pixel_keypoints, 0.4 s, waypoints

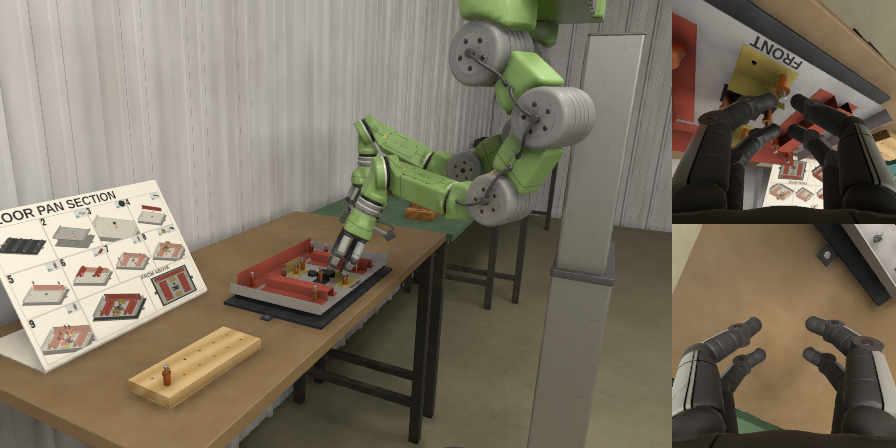R 91 -31 1552, -1 96 27, -96 6 -26, 43, tips 19 -30 147, 18 30 147, -18 29 146, -18 -29 146. L 5 103 1225, -43 88 20, 3 24 -97, 13, tips 18 14 146, 18 -16 145, -18 -11 146, -18 12 146. Base. Camera 1352, 2 -96 -27

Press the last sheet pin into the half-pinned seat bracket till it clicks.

R530426500537483499520484501t500500500i500500500m500500500r500500500 L497487480475557477476549484t500502500i500501501m500495501r500503500 B500500500
